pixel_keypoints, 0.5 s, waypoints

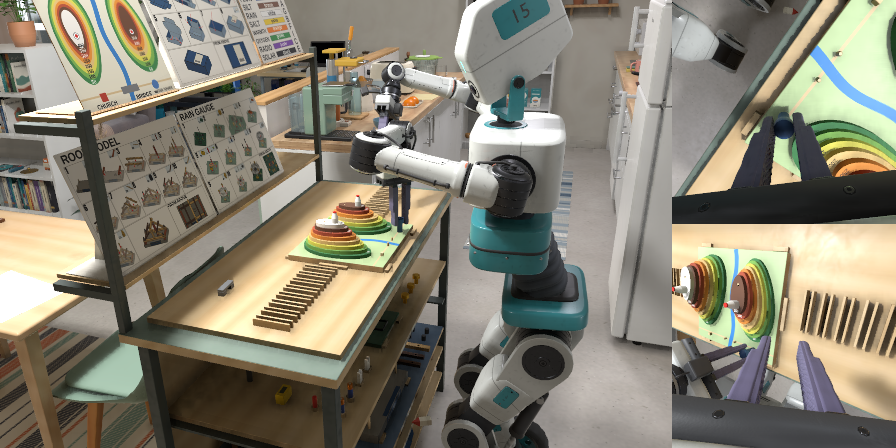R 142 -222 1863, -15 98 -11, 34 15 93, 33. L 184 -11 1721, 4 92 38, -92 19 -36, 22. Base. Camera 1574, -4 -93 -38

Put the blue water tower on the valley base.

R549337500 L562434500554496498571490502 B500500500
